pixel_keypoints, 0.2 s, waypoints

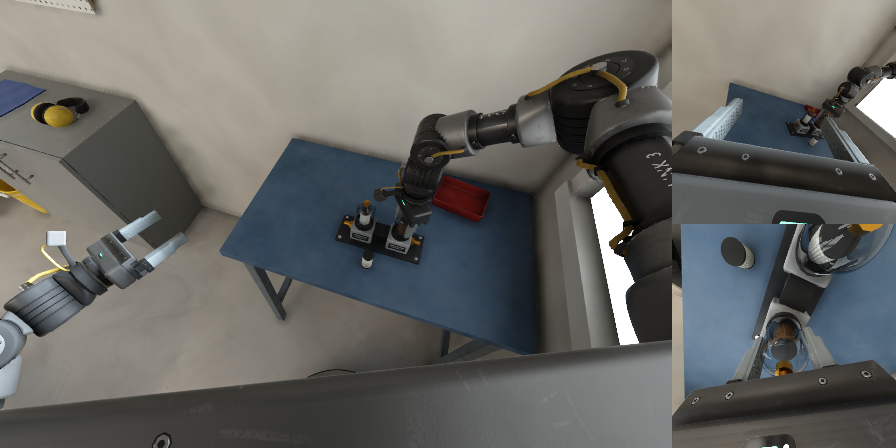R 187 2 781, 0 56 83, -28 -80 53, 52. L -340 8 565, 63 -60 49, 76 36 -54, 110. Camera 756, 0 -56 -83

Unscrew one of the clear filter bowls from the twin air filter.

R577457500576509508559488493 L268565500
